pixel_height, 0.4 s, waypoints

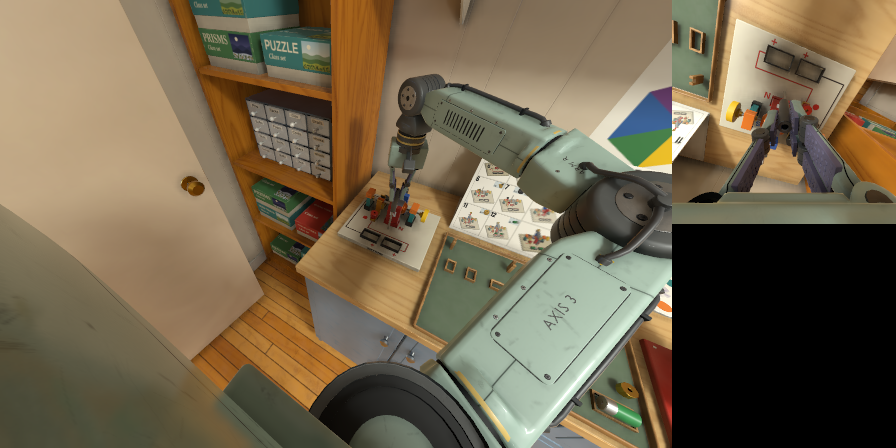R 172 391 499, 0 100 0, -98 0 19, 14. Base. Camera 561, 0 72 69, 100 0 0

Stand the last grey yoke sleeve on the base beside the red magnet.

R396195158501500499493 B500500500
